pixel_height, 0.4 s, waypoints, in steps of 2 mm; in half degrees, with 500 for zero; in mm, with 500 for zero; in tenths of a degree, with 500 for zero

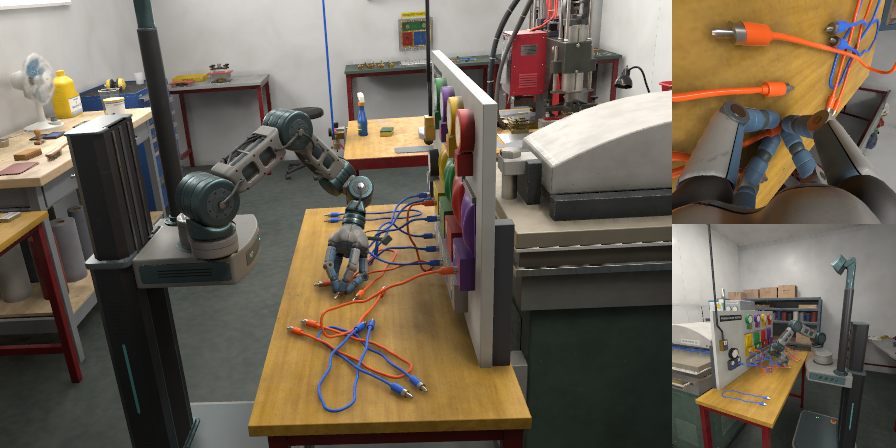R -41 697 1375, -25 70 -66, -84 -50 -21, 8, tips 0 -20 155, 10 0 157, 0 7 157, -20 0 155. Base. Camera 1522, -3 36 93, 100 7 0

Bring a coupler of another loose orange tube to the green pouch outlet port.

R338284415500500500492t500511495i477500485m500476484r518500490 B500500500
